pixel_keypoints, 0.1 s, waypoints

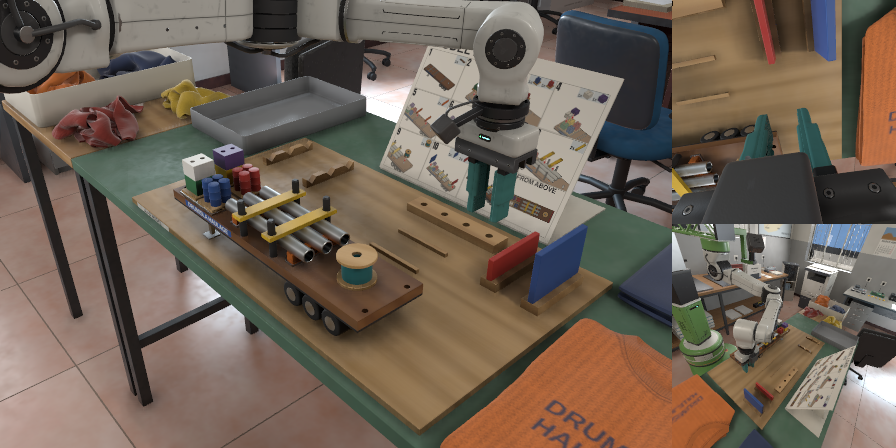R 208 -25 868, 1 86 51, 65 38 -66, 28. Base. Camera 606, -2 -86 -51

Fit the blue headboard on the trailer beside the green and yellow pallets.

R725364522696474520726493521 B500500500
